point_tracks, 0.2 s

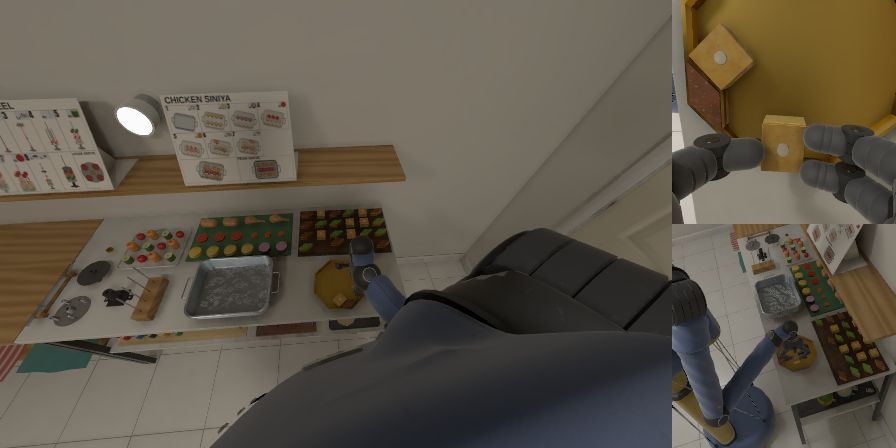R 83 238 936, 0 62 78, -2 -78 62, 27, tips 0 -26 159, 15 23 160, -15 23 160. Base. Head -29 52. Camera 950, 0 -62 -78
0: (357.1, 266.4, 0.842)
1: (355.3, 285.3, 0.921)
2: (354.5, 274.6, 0.951)
3: (0.000, -0.026, 0.159)
4: (0.015, 0.023, 0.160)
5: (-0.015, 0.023, 0.160)
base: (0.000, 0.000, 0.000)
head: (-0.500, 0.900)

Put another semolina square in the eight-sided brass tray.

0: (355.2, 272.4, 0.827)
1: (353.4, 289.3, 0.911)
2: (353.0, 281.7, 0.931)
3: (0.000, -0.022, 0.157)
4: (0.015, 0.021, 0.159)
5: (-0.015, 0.020, 0.159)
head: (-0.498, 0.900)
